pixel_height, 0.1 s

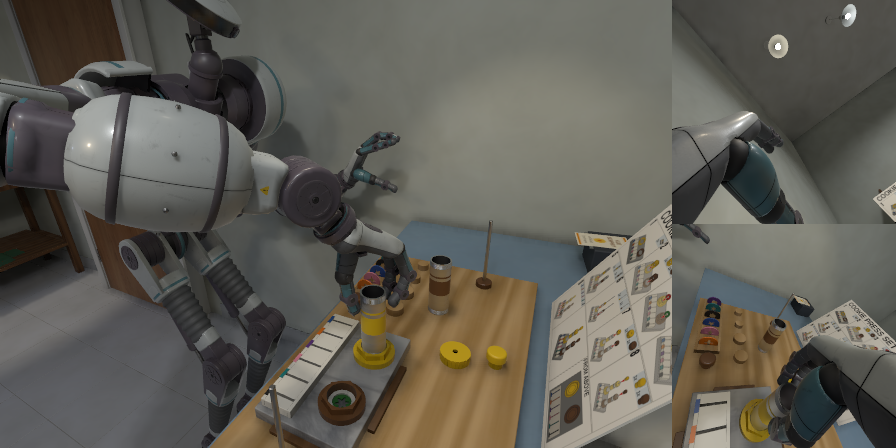R 42 383 546, -1 100 -1, 90 1 43, 48, tips 22 24 153, 34 92 154, 9 93 154. L 144 295 1070, 87 2 -50, 3 100 8, 119, tips 21 14 152, 30 -130 154, 6 -130 154. Base. Camera 543, -2 40 92, 100 5 0

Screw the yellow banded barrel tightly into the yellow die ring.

R372298160501473500501t500499500i500500500m500501500 L391164249t500500500i500500500m500500500 B500500500
